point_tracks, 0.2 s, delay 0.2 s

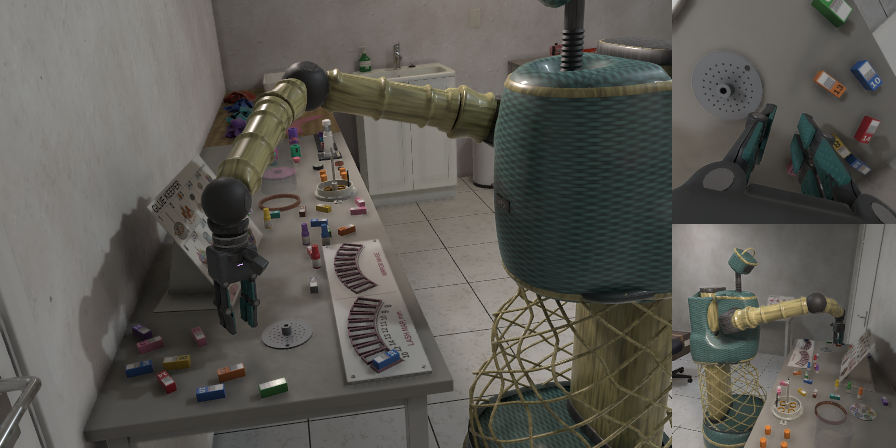R -185 177 1143, 3 94 33, -82 22 -52, 31. Base. Camera 1449, -9 -92 -38
0: (231.3, 257.9, 1.103)
1: (249.2, 312.5, 1.156)
2: (224.8, 320.4, 1.129)
base: (0.000, 0.000, 0.000)

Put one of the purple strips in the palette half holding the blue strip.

0: (178.3, 254.6, 1.144)
1: (195.7, 308.4, 1.195)
2: (170.9, 315.2, 1.168)
